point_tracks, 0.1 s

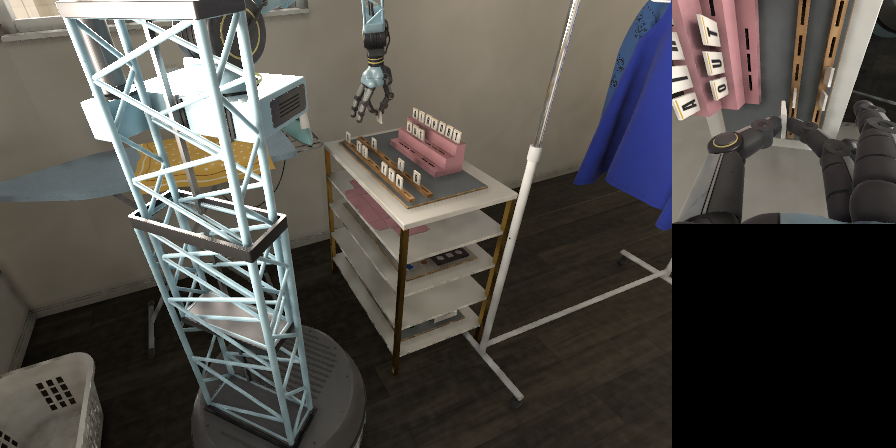R 171 -462 1563, 11 77 62, -92 32 -23, 1, tips 0 -14 175, 30 99 175, 0 11 178, -30 97 175. Base. Camera 709, -4 -82 -57
0: (375.9, 78.4, 1.488)
1: (379.7, 107.7, 1.566)
2: (375.1, 109.0, 1.561)
3: (0.000, -0.014, 0.175)
4: (0.030, 0.099, 0.175)
5: (0.000, 0.011, 0.178)
6: (-0.030, 0.097, 0.175)
base: (0.000, 0.000, 0.000)

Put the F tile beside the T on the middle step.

0: (385.1, 77.6, 1.439)
1: (389.5, 107.0, 1.520)
2: (385.0, 108.6, 1.516)
3: (0.000, -0.008, 0.173)
4: (0.030, 0.098, 0.175)
5: (0.000, -0.001, 0.173)
6: (-0.030, 0.094, 0.176)
